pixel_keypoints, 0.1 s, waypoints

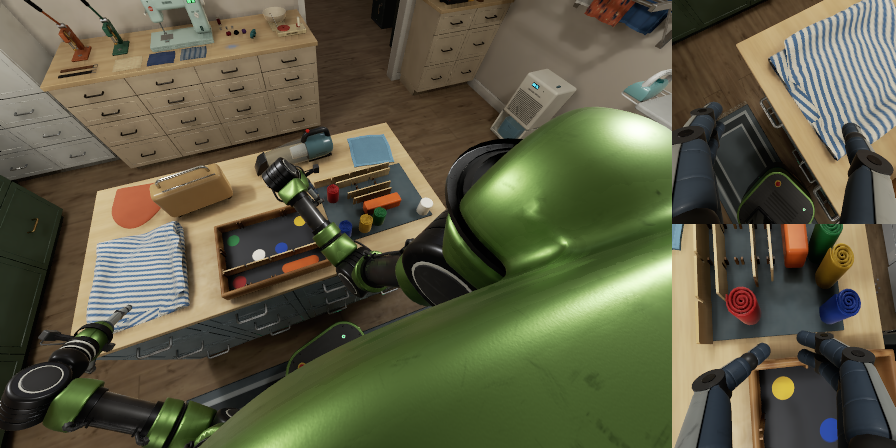R -71 -102 873, 48 39 78, 32 75 -58, 29, tips 0 -24 145, 12 22 146, -12 22 146. L -602 298 621, -48 29 82, 29 -84 47, 126, tips 0 75 145, 12 -74 147, -12 -74 147. Base. Head -34 60. Camera 845, 0 -49 -87

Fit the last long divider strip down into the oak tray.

R480405545494429538497439546t500500500i500500500m500500500 L255676499292625500251713500 B500500500 E504500
